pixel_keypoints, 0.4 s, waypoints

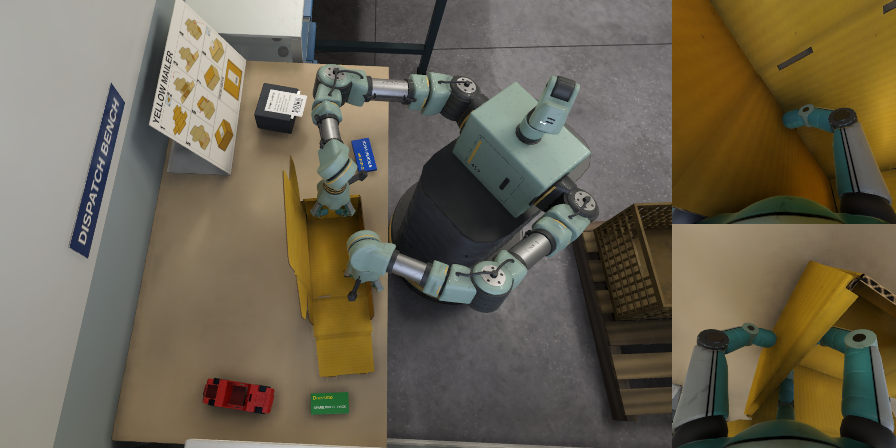R -14 -46 1329, -7 35 93, 3 94 -35, 25, tips 0 -18 133, 18 12 134, -16 14 135. L 82 140 1305, 6 33 94, -99 14 2, 5, tips 0 7 132, 15 -9 128, 3 -7 130. Base. Camera 1278, 1 -35 -94

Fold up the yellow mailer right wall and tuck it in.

R494451506494470503494483508t500499499i499498499m507490497 L527560510526577509531575509t500486489i492504494m510515486 B500500500
